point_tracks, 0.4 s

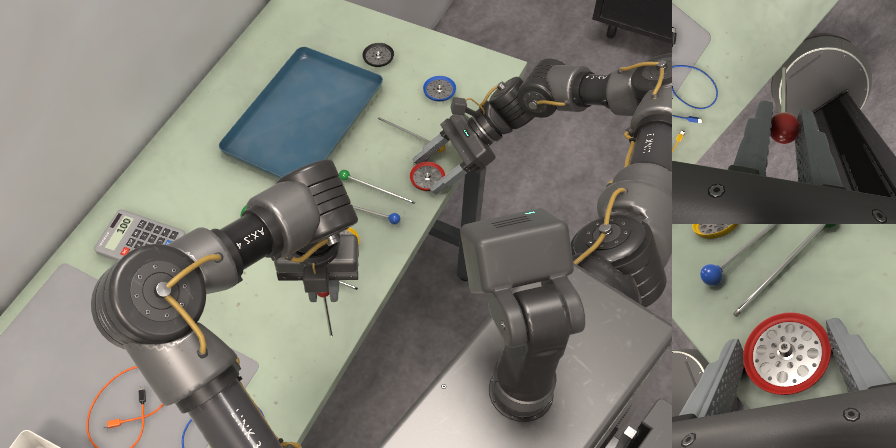R 177 -98 1664, -73 60 32, -38 -75 54, 66. L -18 100 1269, 8 56 83, 100 -2 -8, 20. Camera 2199, -7 -56 -83
0: (476.9, 132.3, 1.626)
1: (437.7, 188.5, 1.641)
2: (417.9, 156.0, 1.688)
10: (314.6, 247.3, 1.170)
11: (335.9, 291.3, 1.267)
12: (309.0, 291.6, 1.270)

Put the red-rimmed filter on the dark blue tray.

0: (475.5, 125.1, 1.594)
1: (435.0, 181.0, 1.611)
2: (416.6, 152.1, 1.652)
10: (314.5, 247.4, 1.169)
11: (329.2, 291.4, 1.268)
12: (315.4, 291.5, 1.269)
